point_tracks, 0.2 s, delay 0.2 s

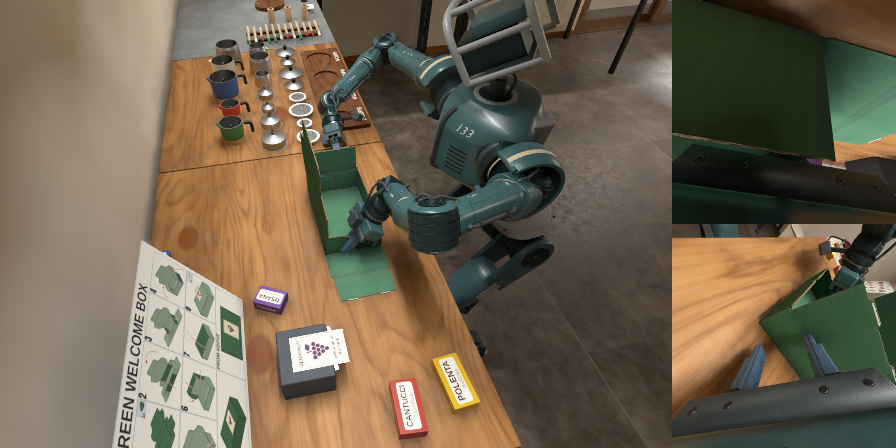R 20 -175 1328, 21 96 -17, -22 -13 -97, 54. L 26 61 1156, -52 68 52, 23 70 -68, 3. Base. Camera 1685, -2 -68 -73
0: (333.4, 129.2, 1.349)
1: (344.0, 168.6, 1.364)
2: (338.9, 162.4, 1.292)
10: (370.5, 215.2, 1.094)
11: (346.0, 249.3, 1.149)
12: (343.9, 243.1, 1.164)
base: (0.000, 0.000, 0.000)

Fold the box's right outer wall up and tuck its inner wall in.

0: (336.2, 126.9, 1.336)
1: (347.1, 166.8, 1.352)
2: (342.2, 160.3, 1.279)
10: (370.7, 218.8, 1.105)
11: (346.5, 252.8, 1.158)
12: (344.5, 247.2, 1.172)
